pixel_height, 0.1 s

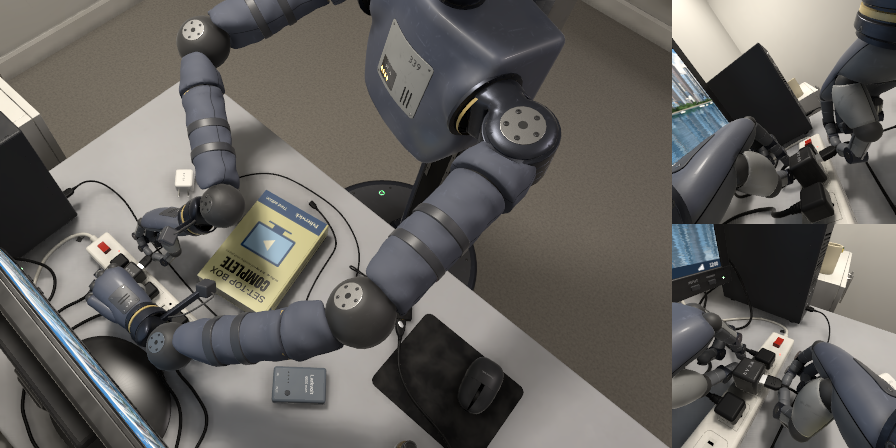R -275 987 447, -27 89 -38, -81 0 58, 0, tips 18 38 105, 19 54 108, 6 45 63, -10 42 57, -22 41 51. L -322 964 392, -37 83 43, 67 55 -49, 0, tips 15 -37 124, 16 -56 125, 6 -43 74, -10 -40 66, -21 -39 59. Base. Camera 1028, 6 88 48, 100 -7 0

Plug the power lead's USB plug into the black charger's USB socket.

R150258043500501500500t501506498i501493496m500500500r500501499l500500500 L118279064500500500500t500500500i499501500m500500500r500500500l500500500 B500500500
